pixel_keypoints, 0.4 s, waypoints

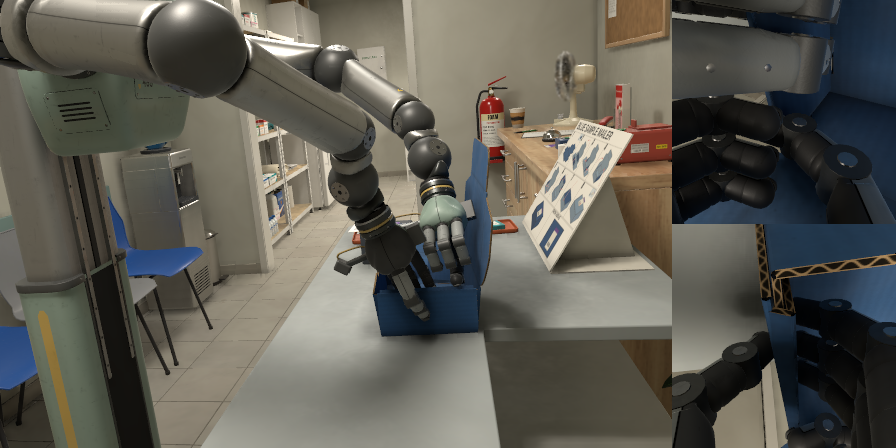R 138 133 913, 48 85 24, 11 -32 94, 5, tips 0 -13 144, 23 10 144, 0 10 146, -23 11 145. L 194 93 908, 12 90 -43, 37 36 86, 0, tips 0 -11 138, 23 -11 108, 0 -11 108, -23 -11 109. Base. Camera 393, -10 -97 -22

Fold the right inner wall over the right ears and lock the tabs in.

R551528498585625501585616496t500506498i500498500m500495498r500493497 L605498505622604522617594495t500545516i500500500m500500500r500500500 B500500500
